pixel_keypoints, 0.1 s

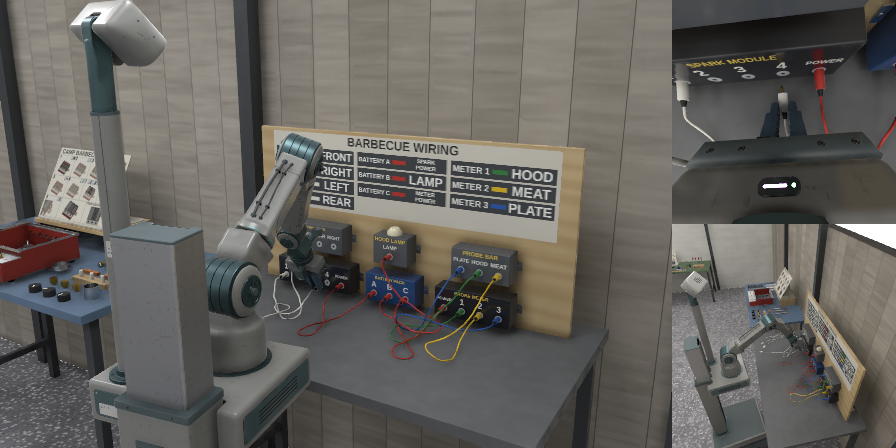R -60 183 2049, 28 70 65, 84 14 -52, 12. Camera 773, -2 -96 -27

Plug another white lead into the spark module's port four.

R467549501477588499483590502
